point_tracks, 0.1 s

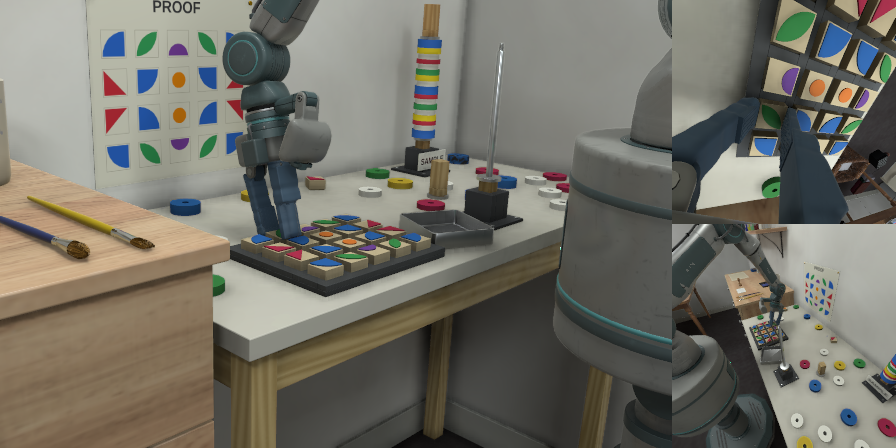R -70 9 1087, 17 98 6, 69 -8 -72, 32. Base. Camera 348, 4 -96 -28
0: (272.0, 147.3, 1.080)
1: (275.7, 230.2, 1.106)
2: (298.4, 227.7, 1.069)
base: (0.000, 0.000, 0.000)

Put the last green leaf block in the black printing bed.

0: (272.4, 147.1, 1.080)
1: (272.3, 230.3, 1.112)
2: (301.5, 227.5, 1.064)
